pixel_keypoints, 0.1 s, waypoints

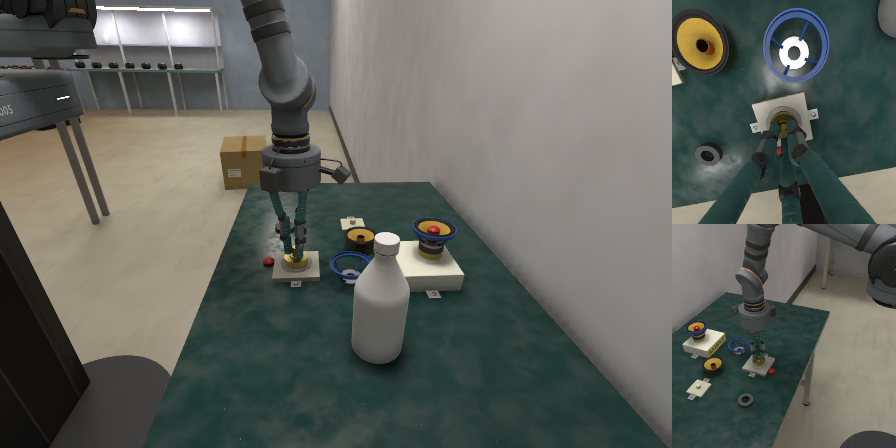R -80 47 660, -2 88 47, 55 41 -73, 14. Base. Camera 404, 2 -88 -47

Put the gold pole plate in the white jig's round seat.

R457453505456532500462541506 B500500500
